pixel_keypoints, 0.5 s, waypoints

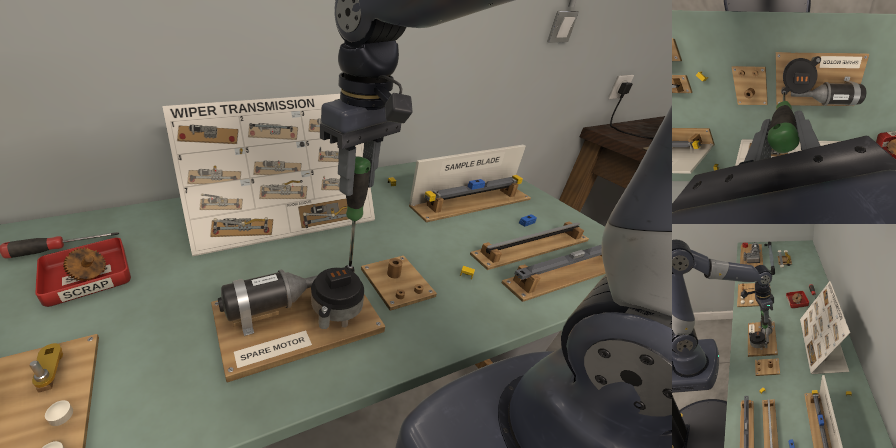R 32 -63 559, -4 82 57, -76 34 -55, 33. Base. Camera 1359, 4 -83 -56

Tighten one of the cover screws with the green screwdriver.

R526318499533445459507433540 B500500500
